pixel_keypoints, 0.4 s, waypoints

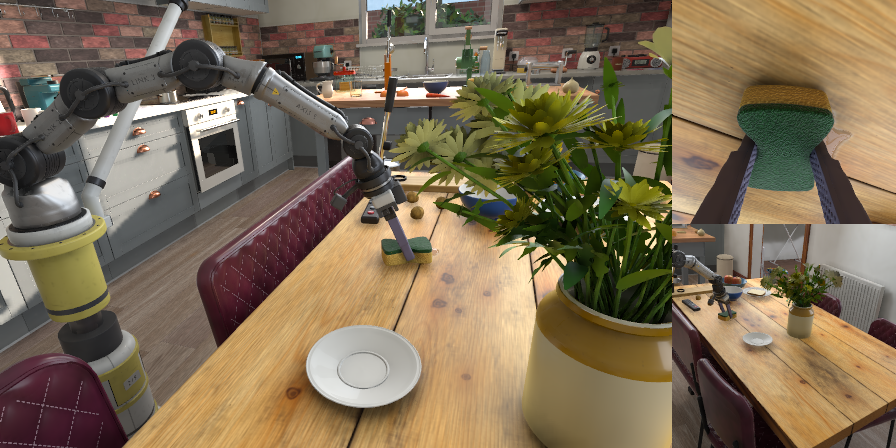R 142 48 809, 44 83 35, -1 -39 92, 44. Camera 389, -6 -92 -39

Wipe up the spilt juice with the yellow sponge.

R543447567567527570563510559
